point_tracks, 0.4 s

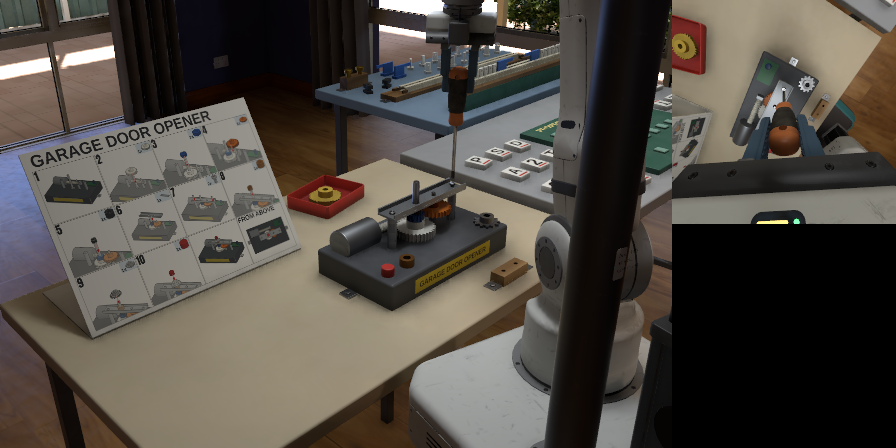R 209 -239 1250, 2 90 45, 96 10 -24, 31. Base. Camera 645, -3 -90 -44
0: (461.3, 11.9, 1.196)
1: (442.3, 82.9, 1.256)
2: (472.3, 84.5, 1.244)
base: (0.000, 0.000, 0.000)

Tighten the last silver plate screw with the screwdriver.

0: (460.7, 19.1, 1.204)
1: (444.6, 89.5, 1.262)
2: (468.9, 90.8, 1.252)
